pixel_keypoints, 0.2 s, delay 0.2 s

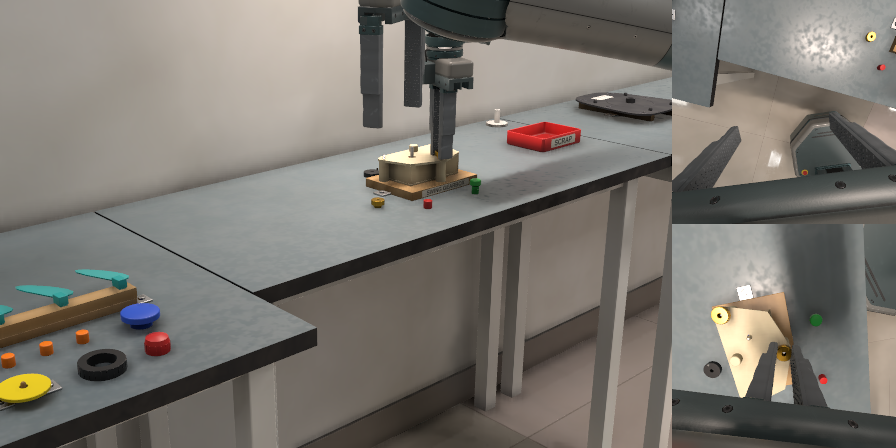R 187 -131 1633, 1 94 33, 36 30 -88, 20. L 77 -156 1234, 1 94 33, 44 -30 85, 128. Camera 491, -1 -94 -33

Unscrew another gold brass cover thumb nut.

R606289500598384505610395496 L557190500577310500534342500
